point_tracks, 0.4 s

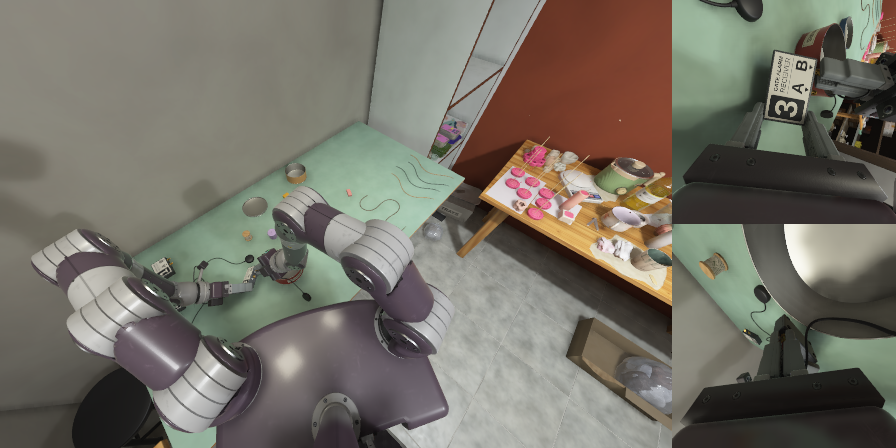R -279 163 812, -72 28 63, 51 84 21, 8. L -327 229 800, 68 11 73, 72 -29 -63, 54. Base. Camera 842, 0 -56 -83
0: (276.5, 262.1, 0.736)
1: (255.8, 264.8, 0.809)
2: (260.3, 270.9, 0.815)
10: (206.6, 290.7, 0.713)
11: (248.4, 286.0, 0.777)
12: (238.7, 288.3, 0.823)
base: (0.000, 0.000, 0.000)

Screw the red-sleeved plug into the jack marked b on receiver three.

0: (276.4, 262.3, 0.736)
1: (255.6, 264.4, 0.809)
2: (260.5, 271.2, 0.815)
10: (206.4, 290.9, 0.712)
11: (247.6, 286.3, 0.779)
12: (239.2, 288.2, 0.820)
